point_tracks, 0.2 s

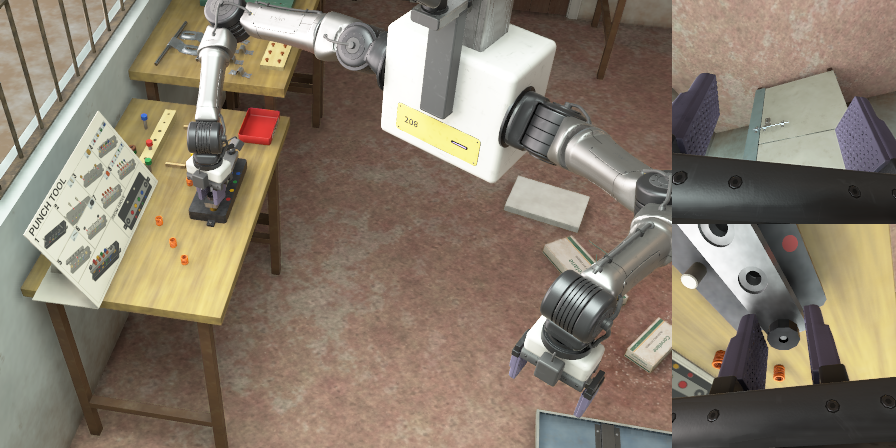R -300 -72 2003, -2 72 70, 90 32 -31, 32. L 310 230 1194, -2 72 70, 78 45 -43, 94. Base. Camera 1428, 2 -72 -70
0: (206.5, 154.9, 1.919)
1: (201.9, 189.9, 2.011)
2: (220.1, 196.6, 1.995)
10: (568.3, 330.7, 1.110)
11: (586.1, 404.1, 1.169)
12: (515.4, 362.0, 1.219)
base: (0.000, 0.000, 0.000)

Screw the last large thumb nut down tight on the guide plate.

0: (206.4, 154.9, 1.920)
1: (201.6, 190.3, 2.011)
2: (220.3, 196.3, 1.996)
10: (568.3, 330.8, 1.110)
11: (586.1, 404.2, 1.169)
12: (515.5, 362.1, 1.219)
